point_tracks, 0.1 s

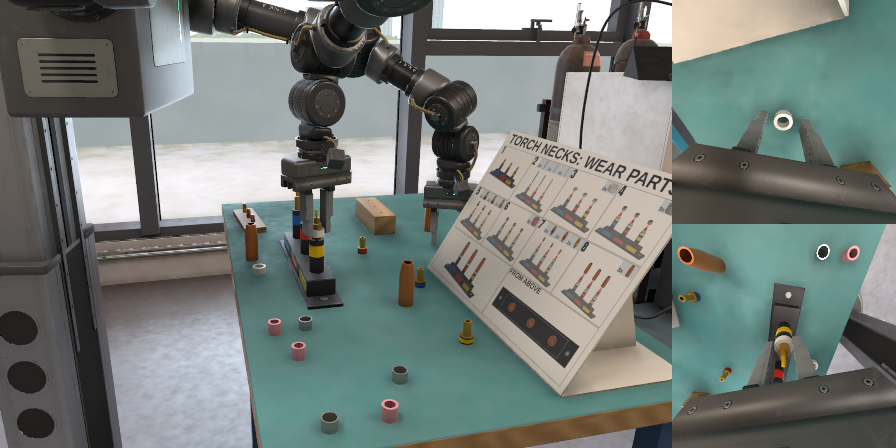R -33 4 941, -1 95 31, -82 17 -55, 25. L 237 33 1172, -1 95 31, -98 -8 20, 46. Base. Camera 414, 1 -95 -31
0: (315.6, 156.0, 0.904)
1: (326.5, 223.4, 0.953)
2: (304.6, 227.9, 0.928)
10: (451.0, 183.6, 1.135)
11: (431.1, 237.4, 1.179)
12: (462.6, 239.9, 1.166)
base: (0.000, 0.000, 0.000)

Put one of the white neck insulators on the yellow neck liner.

0: (315.6, 159.7, 0.905)
1: (325.6, 226.9, 0.954)
2: (305.8, 231.2, 0.931)
10: (450.9, 186.1, 1.137)
11: (431.0, 239.7, 1.181)
12: (462.5, 242.2, 1.168)
base: (0.000, 0.000, -0.001)
